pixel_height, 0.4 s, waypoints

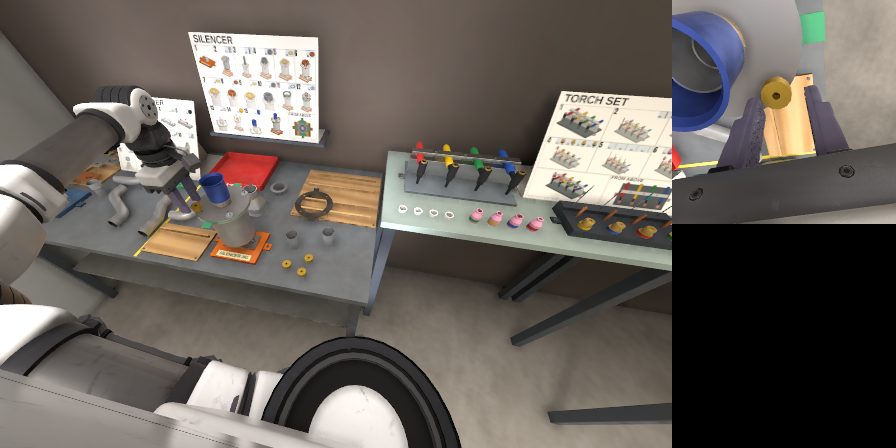R -360 389 415, 0 100 0, -12 0 -99, 35. Base. Head 11 49. Camera 610, 0 75 66, 100 0 0

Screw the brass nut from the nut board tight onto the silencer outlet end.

R191202218500391501500 B500500500 E500500
